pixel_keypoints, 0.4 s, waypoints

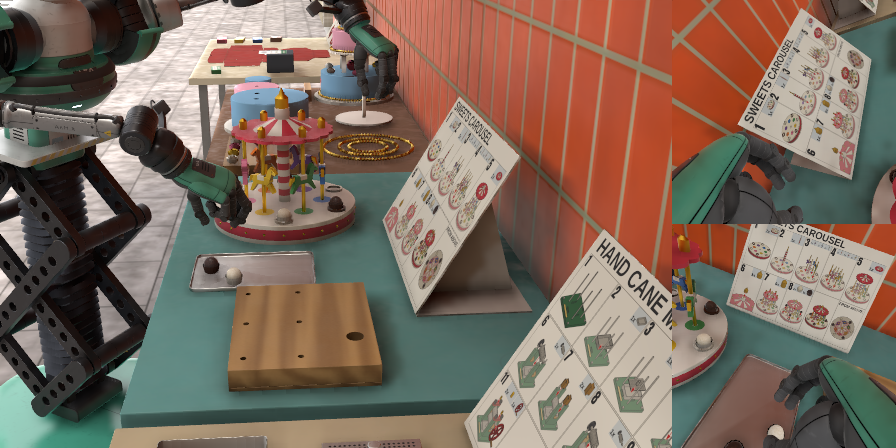R -200 -11 1357, -1 75 66, 100 -3 5, 34, tips 15 22 125, 24 72 125, 6 72 125, -10 40 66, -21 39 59. L 78 -276 1644, 0 93 37, -77 -23 60, 24, tips 15 -28 125, 24 -67 125, 7 -66 125, -10 -40 66, -22 -39 60. Base. Camera 573, -1 -93 -37

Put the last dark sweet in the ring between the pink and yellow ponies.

R374412505365495505398495505t500497500i500502500m500503500r500500500l500500500 L537213500528299500544303500t500500500m500499500r500500500l500500499 B500500500
